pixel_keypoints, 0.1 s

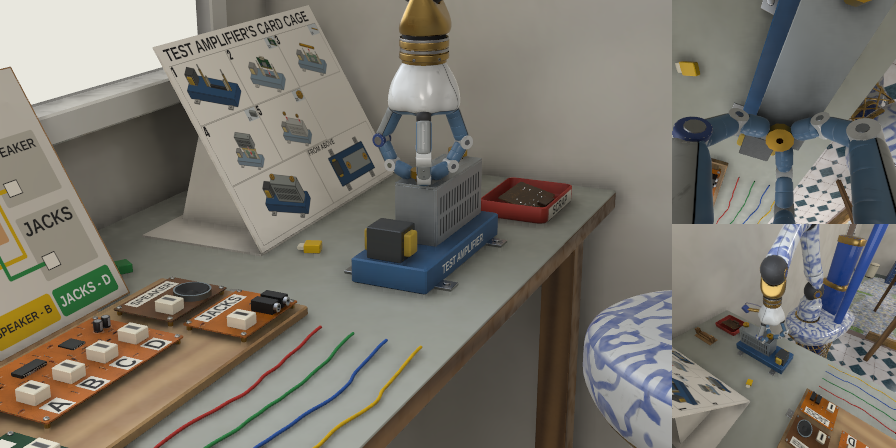R 109 -54 1387, 2 95 32, 82 17 -54, 23, tips 0 -24 133, 14 8 133, -15 9 133. Camera 503, -2 -95 -32

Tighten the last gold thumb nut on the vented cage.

R585291500575430501596438498t500504498i496498497m504497497
